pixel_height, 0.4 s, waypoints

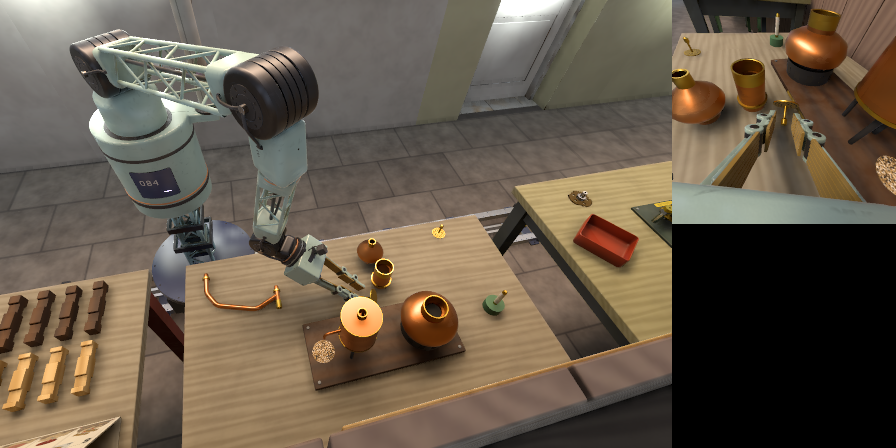R 108 983 525, 78 61 -16, -20 0 -98, 32. Base. Camera 1027, 4 78 63, 100 -5 0

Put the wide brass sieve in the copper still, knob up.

R360293030500501500478 B500500500
